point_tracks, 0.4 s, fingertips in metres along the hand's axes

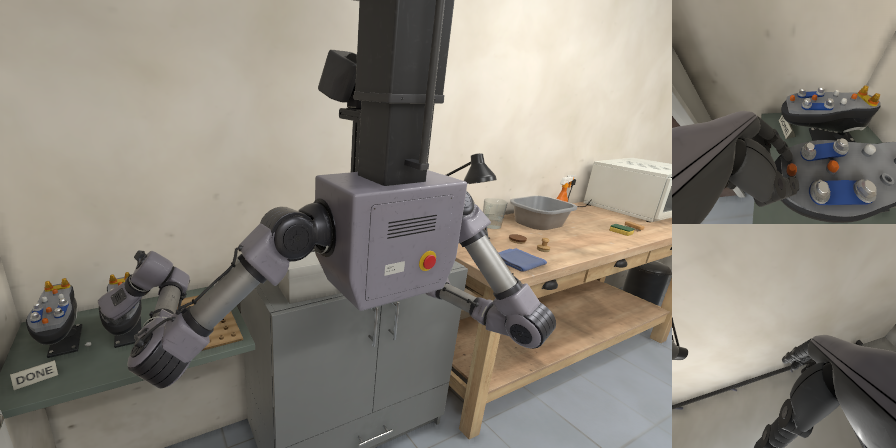R 375 -4 1298, 66 -74 11, -73 -59 36, 96, tips 15 -12 123, 26 105 124, 5 106 125, -16 106 122, -40 102 103. L -622 251 1102, -28 59 76, 79 -31 54, 12, tips 15 -27 125, 22 -65 126, 5 -44 72, -11 -40 64, -27 -38 57. Base. Camera 813, 3 -94 -34
0: (423.7, 248.5, 1.285)
1: (460.7, 232.0, 1.277)
2: (432.2, 211.7, 1.318)
3 thumb: (0.015, -0.012, 0.123)
4 index: (0.026, 0.105, 0.124)
5 middle: (0.005, 0.106, 0.125)
6 ring: (-0.016, 0.106, 0.122)
7 little: (-0.040, 0.102, 0.103)
10: (110.9, 291.8, 1.012)
11: (123.6, 308.4, 1.111)
12: (111.2, 313.3, 1.094)
13 thumb: (0.015, -0.027, 0.125)
14 index: (0.022, -0.065, 0.126)
15 middle: (0.005, -0.044, 0.072)
16 ring: (-0.011, -0.040, 0.064)
17 little: (-0.027, -0.038, 0.057)
base: (0.000, 0.000, 0.000)

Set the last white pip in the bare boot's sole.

0: (423.7, 248.4, 1.285)
1: (460.8, 231.9, 1.277)
2: (432.2, 211.6, 1.318)
10: (110.7, 290.8, 1.011)
11: (123.1, 307.6, 1.109)
12: (111.4, 312.2, 1.093)
13 thumb: (0.015, -0.028, 0.125)
14 index: (0.022, -0.064, 0.125)
15 middle: (0.005, -0.044, 0.074)
16 ring: (-0.011, -0.040, 0.066)
17 little: (-0.027, -0.038, 0.059)
